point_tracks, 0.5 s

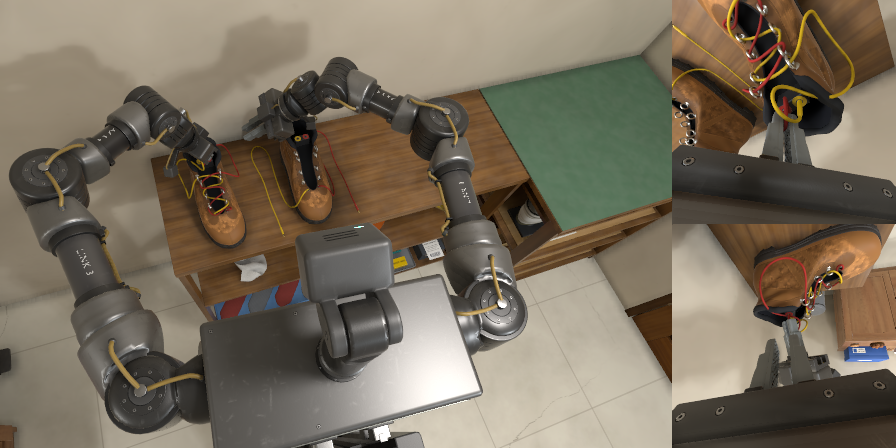R -217 -228 1100, -79 31 53, 24 95 -19, 14. L -336 -180 1149, 9 14 99, -83 -54 15, 4. Base. Camera 1196, 10 -42 -90
0: (282.8, 109.7, 1.036)
1: (246.3, 124.8, 1.103)
2: (249.1, 137.5, 1.097)
10: (185.8, 138.4, 1.030)
11: (201.6, 150.9, 1.151)
12: (209.0, 155.8, 1.147)
base: (0.000, 0.000, 0.000)

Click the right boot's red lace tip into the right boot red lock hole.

0: (282.5, 109.3, 1.038)
1: (246.2, 124.5, 1.105)
2: (249.0, 137.2, 1.098)
10: (186.0, 138.8, 1.036)
11: (202.5, 152.0, 1.156)
12: (208.6, 156.0, 1.153)
